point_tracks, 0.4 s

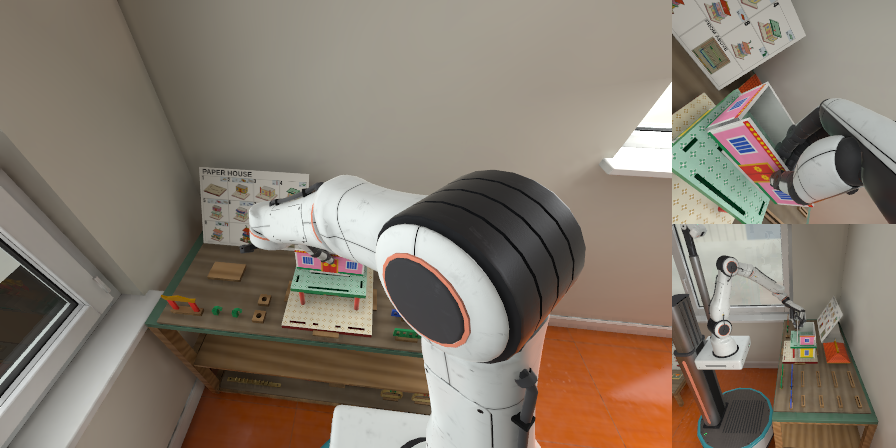R -18 88 804, 42 68 60, 10 -69 72, 1, tips 21 57 177, 34 79 178, 9 78 178, -14 61 79, -31 60 72. Base. Camera 1615, 0 -72 -70
0: (308.2, 225.6, 0.732)
1: (328.2, 257.3, 0.797)
2: (329.0, 251.6, 0.811)
3: (0.021, 0.057, 0.177)
4: (0.034, 0.079, 0.178)
5: (0.009, 0.078, 0.178)
6: (-0.014, 0.061, 0.079)
7: (-0.031, 0.060, 0.072)
base: (0.000, 0.000, 0.000)

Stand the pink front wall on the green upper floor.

0: (308.2, 226.6, 0.741)
1: (328.5, 257.1, 0.807)
2: (329.2, 251.5, 0.822)
3: (0.023, 0.075, 0.171)
4: (0.032, 0.070, 0.175)
5: (0.008, 0.069, 0.174)
6: (-0.015, 0.060, 0.079)
